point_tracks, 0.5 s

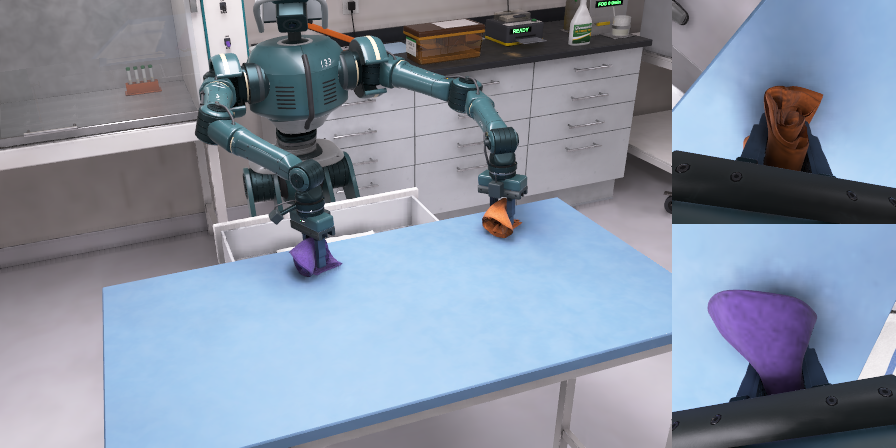R -47 83 1589, 9 91 41, -62 -27 74, 30. L 419 -11 1713, 10 90 42, 78 19 -60, 30. Base. Camera 1648, -5 -89 -45
0: (309.7, 211.3, 1.541)
1: (321.5, 261.8, 1.571)
2: (308.7, 255.2, 1.608)
10: (501.5, 174.3, 1.663)
11: (510.7, 220.6, 1.698)
12: (492.4, 216.9, 1.728)
base: (0.000, 0.000, 0.000)

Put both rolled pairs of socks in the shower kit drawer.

0: (305.7, 192.0, 1.525)
1: (317.5, 243.3, 1.556)
2: (304.9, 237.1, 1.592)
10: (499.2, 154.6, 1.645)
11: (508.3, 201.8, 1.681)
12: (490.2, 198.4, 1.711)
